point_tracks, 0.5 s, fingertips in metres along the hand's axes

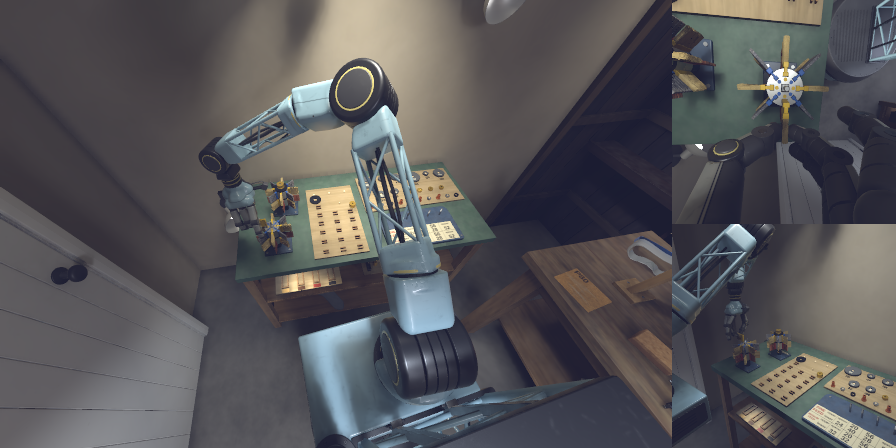R -312 -17 915, 12 67 73, 16 72 -68, 3, tips 0 -13 176, 30 79 178, 0 13 178, -30 19 178. Camera 903, 0 -62 -79
0: (239.7, 194.7, 0.827)
1: (252.9, 216.5, 0.923)
2: (252.4, 220.8, 0.907)
3 thumb: (0.000, -0.013, 0.176)
4 index: (0.030, 0.079, 0.178)
5 middle: (0.000, 0.013, 0.178)
6 ring: (-0.030, 0.019, 0.178)

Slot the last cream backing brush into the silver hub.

0: (239.2, 196.6, 0.825)
1: (252.4, 217.8, 0.922)
2: (252.0, 221.7, 0.909)
3 thumb: (0.000, -0.003, 0.172)
4 index: (0.030, 0.078, 0.178)
5 middle: (0.000, -0.002, 0.172)
